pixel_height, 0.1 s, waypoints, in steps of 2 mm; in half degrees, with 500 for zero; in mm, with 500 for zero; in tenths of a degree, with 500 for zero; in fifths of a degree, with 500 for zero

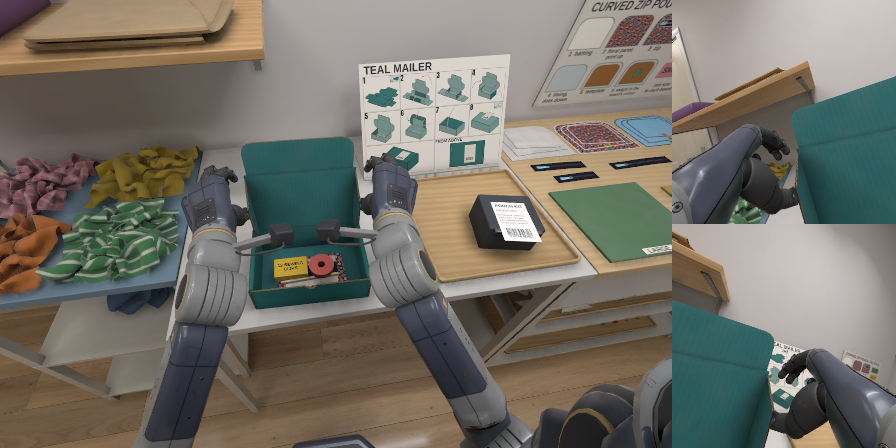R 61 390 437, -20 66 73, 27 -68 68, 47, tips 15 17 124, 24 78 125, 6 79 125, -10 40 66, -21 39 60. L -180 389 408, 2 66 76, 43 68 -60, 47, tips 15 -17 125, 24 -78 126, 6 -78 125, -10 -41 66, -21 -39 59. Base. Head -7 49. Camera 1411, 0 75 66, 100 0 0

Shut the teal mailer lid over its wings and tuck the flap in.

R369187508491510511502t502499500i500500500m499500500r500501499l500500500 L234197509494490487502t502502499m501501500r500500500l500500500 B500500500 E501500
